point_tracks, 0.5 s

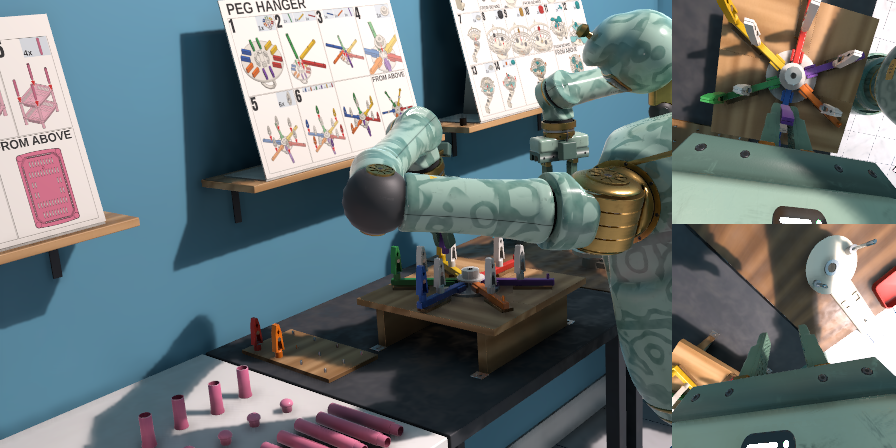R 468 -65 1817, 9 96 25, 97 -14 21, 40. L 189 27 1518, 30 83 47, 72 13 -68, 11. Base. Camera 610, -9 -97 -24
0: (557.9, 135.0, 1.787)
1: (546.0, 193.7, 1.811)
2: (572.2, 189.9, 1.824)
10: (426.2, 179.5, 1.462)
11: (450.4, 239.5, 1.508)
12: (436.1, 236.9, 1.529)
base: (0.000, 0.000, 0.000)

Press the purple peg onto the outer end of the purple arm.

0: (558.0, 134.9, 1.786)
1: (546.0, 193.7, 1.811)
2: (572.2, 189.8, 1.823)
10: (500.0, 182.9, 1.443)
11: (522.3, 243.7, 1.487)
12: (512.5, 242.4, 1.501)
